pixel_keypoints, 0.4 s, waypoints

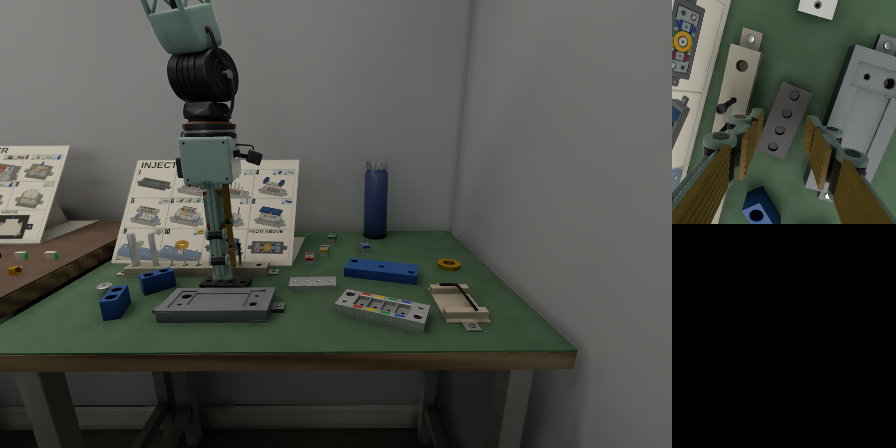R -221 74 655, 1 96 28, 14 28 -95, 49. Base. Camera 1089, -1 -96 -28

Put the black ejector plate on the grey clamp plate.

R382466501396544501381565500
